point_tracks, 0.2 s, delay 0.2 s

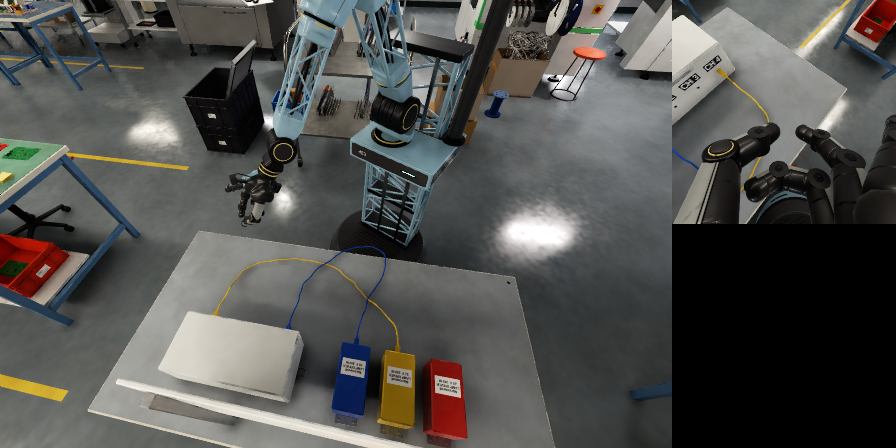R -300 -22 922, -52 73 45, -45 -68 58, 20, tips 0 -17 175, 30 126 156, 0 26 178, -30 -25 119. Base. Camera 1712, -2 -63 -78
0: (258.3, 187.8, 0.867)
1: (245.6, 220.5, 0.910)
2: (242.3, 212.3, 0.933)
3: (0.000, -0.017, 0.175)
4: (0.030, 0.126, 0.156)
5: (0.000, 0.026, 0.178)
6: (-0.030, -0.025, 0.119)
base: (0.000, 0.000, 0.000)

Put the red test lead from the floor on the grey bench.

0: (246.3, 169.4, 0.916)
1: (234.4, 199.7, 0.966)
2: (233.2, 191.9, 0.991)
5: (0.000, 0.026, 0.179)
